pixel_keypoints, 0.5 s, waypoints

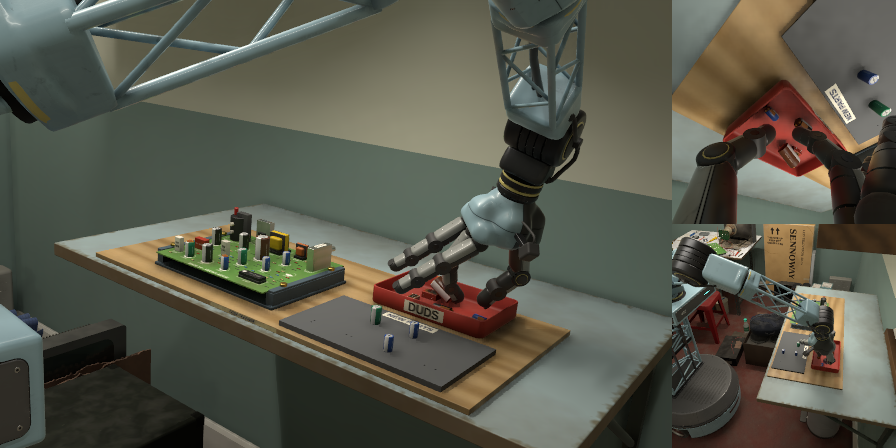R 210 104 1045, -25 84 49, -97 -17 -20, 21, tips 0 -23 176, 30 124 158, 0 21 178, -30 121 160. Base. Camera 1213, 8 -96 -26

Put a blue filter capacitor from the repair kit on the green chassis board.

R576515347572630358539626358t500499500i500500500m500501500r500503497 B500500500
